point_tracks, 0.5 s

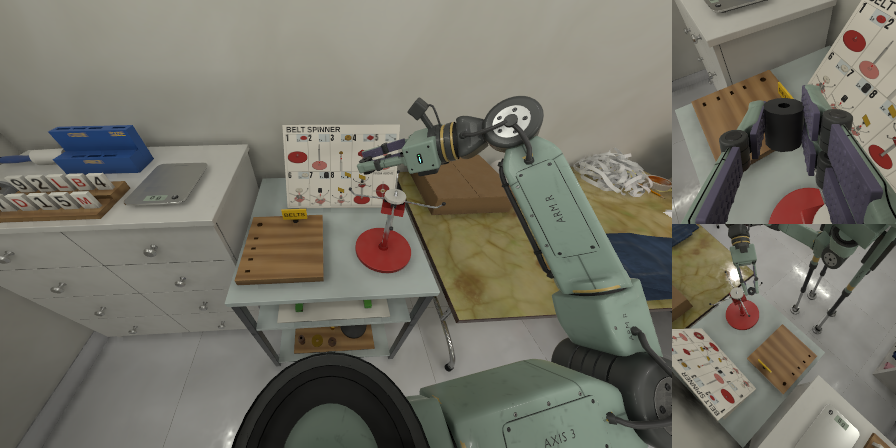R 73 -134 490, -77 4 64, 48 -62 62, 26. Base. Head -3 45. Camera 586, 0 -70 -71
0: (424.3, 147.7, 0.413)
1: (364.0, 166.8, 0.476)
2: (372.3, 157.2, 0.505)
base: (0.000, 0.000, 0.000)
head: (-0.050, 0.792)

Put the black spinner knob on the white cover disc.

0: (446.7, 182.3, 0.425)
1: (396.0, 161.7, 0.497)
2: (402.4, 159.0, 0.505)
head: (-0.049, 0.792)
